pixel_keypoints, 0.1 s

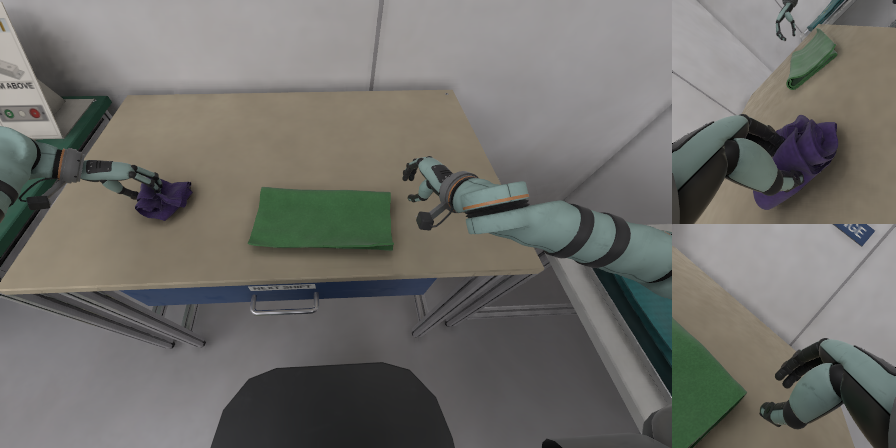R 150 -75 542, -23 22 95, -12 -97 19, 29, tips 13 19 104, 17 60 105, 3 60 105. L -425 -66 604, 21 48 85, -91 42 -1, 22, tips 13 -28 105, 18 -62 106, 3 -61 105. Base. Head -3 49. Camera 630, 1 -55 -83

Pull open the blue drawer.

R609404499t500500500i500501500m500501500 L257369440304436450314431451t503479491i499515496m500508497 B500500500 E500501
